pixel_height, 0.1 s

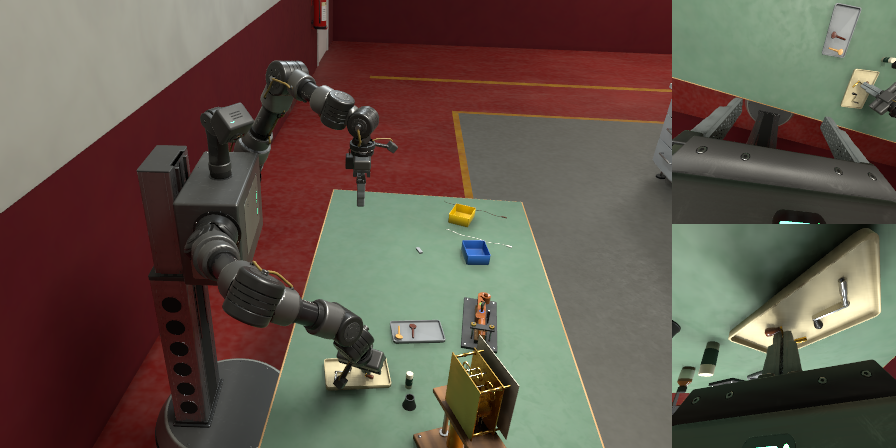R 93 1077 1094, 20 86 46, -92 0 39, 2. L 78 733 1438, 0 100 0, -4 0 -100, 110. Base. Camera 1105, 1 50 86, 100 -1 0

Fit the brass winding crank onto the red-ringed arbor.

R365368028500519500498 L360191372 B500500500
